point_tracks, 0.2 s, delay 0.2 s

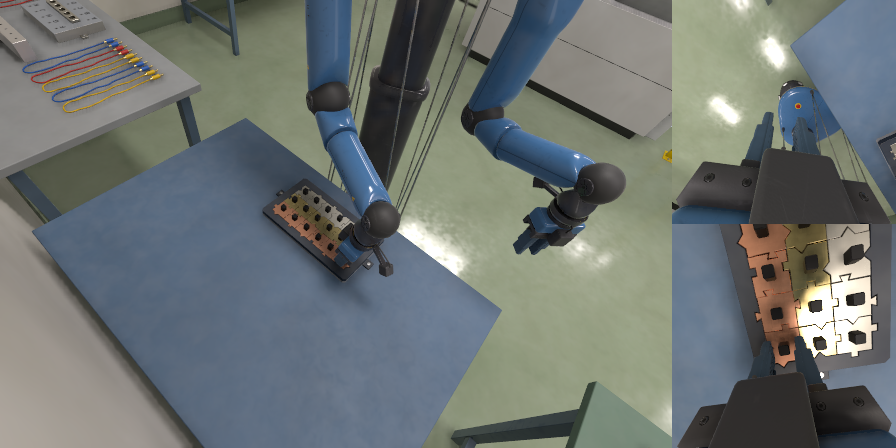R 22 83 871, -30 40 86, 65 -57 50, 28. L 446 54 793, -12 57 81, -99 -4 -12, 28. Base. Camera 791, 12 -57 -81
0: (360.8, 238.0, 0.767)
1: (337.5, 261.0, 0.859)
2: (349.4, 249.5, 0.883)
10: (559.8, 216.1, 0.696)
11: (516.3, 245.8, 0.791)
12: (535.1, 246.4, 0.796)
base: (0.000, 0.000, 0.000)

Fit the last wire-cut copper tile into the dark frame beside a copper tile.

0: (361.9, 234.7, 0.755)
1: (338.1, 258.2, 0.847)
2: (350.2, 246.6, 0.871)
10: (559.8, 216.2, 0.696)
11: (516.3, 245.8, 0.791)
12: (535.1, 246.4, 0.797)
